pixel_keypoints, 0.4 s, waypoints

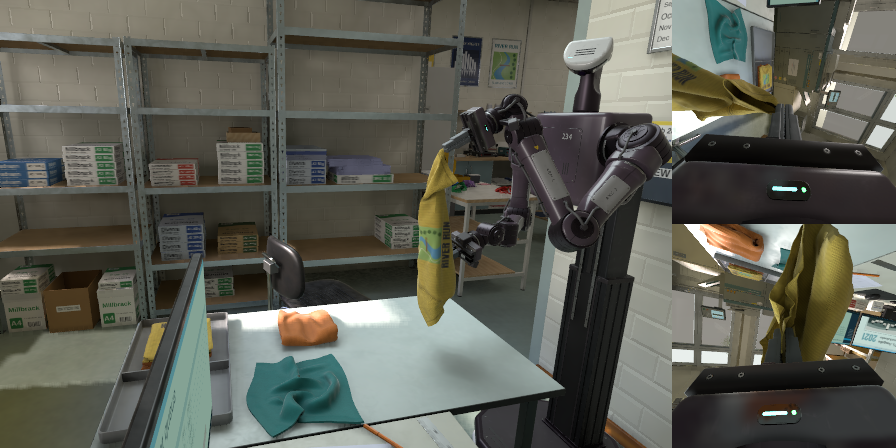R 309 106 1273, -86 36 -37, 51 47 -72, 4. L 298 -205 1130, -86 50 -11, -44 -83 -33, 0. Base. Camera 662, 2 -97 -24

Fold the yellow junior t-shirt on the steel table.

R626505522596527522599531530 L649354491610379489614393492 B500500500
